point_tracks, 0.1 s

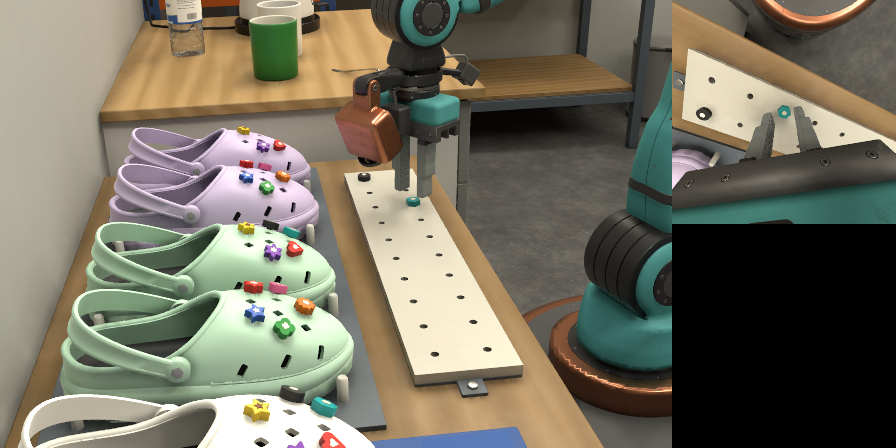R 100 -52 1094, 3 91 41, 70 27 -66, 27. Camera 446, -3 -91 -41
0: (412.8, 92.7, 1.044)
1: (398.6, 178.3, 1.109)
2: (426.3, 187.1, 1.078)

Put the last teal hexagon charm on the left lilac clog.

0: (411.9, 104.6, 1.049)
1: (398.0, 189.1, 1.115)
2: (425.4, 198.2, 1.084)
